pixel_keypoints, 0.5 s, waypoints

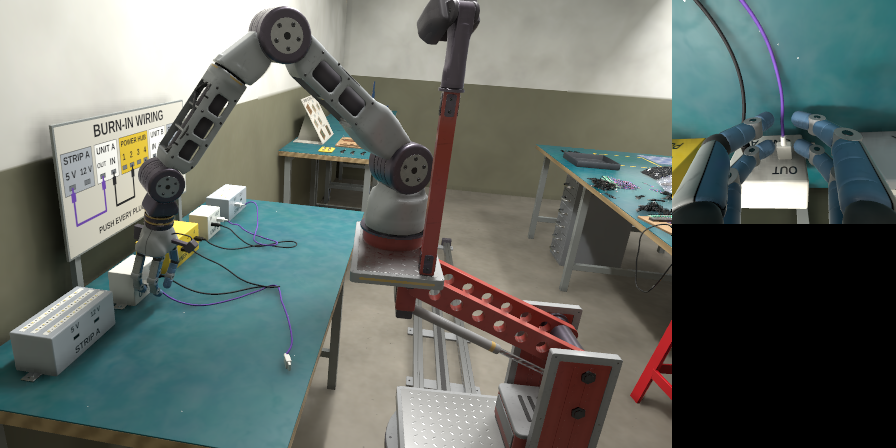R -405 135 1092, -20 90 40, -21 36 -91, 18, tips 19 -18 146, 18 16 147, -18 19 147, -18 -19 146. Base. Camera 570, 6 -94 -34

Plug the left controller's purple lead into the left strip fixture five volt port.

R326501490328567494318580488t500499500i500503500m500500500r500499500 B500500500
